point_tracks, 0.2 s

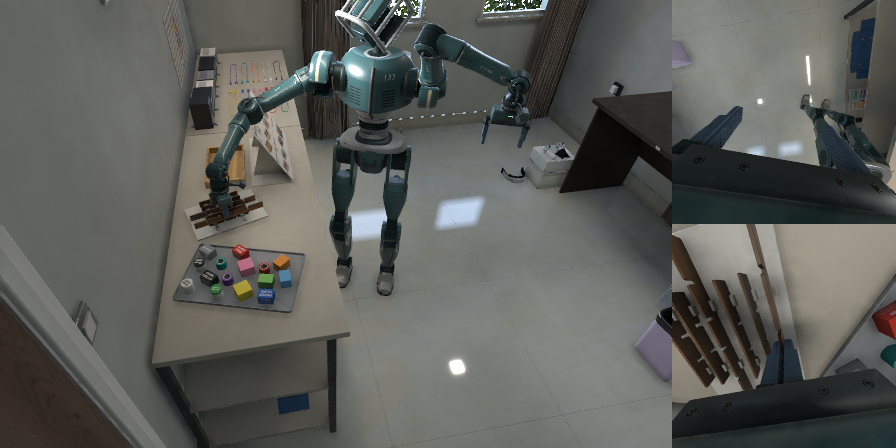R -438 -38 1677, -1 73 68, 49 60 -63, 3. L 563 -280 1431, 0 73 68, -98 -14 16, 110. Base. Camera 1984, 0 -73 -68
0: (219.7, 189.8, 1.595)
1: (224.1, 211.7, 1.684)
2: (226.0, 215.1, 1.669)
10: (510.3, 108.3, 1.349)
11: (480.7, 138.5, 1.441)
12: (520.3, 142.9, 1.421)
base: (0.000, 0.000, 0.000)

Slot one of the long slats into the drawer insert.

0: (217.7, 178.1, 1.589)
1: (222.6, 200.9, 1.677)
2: (223.7, 203.9, 1.664)
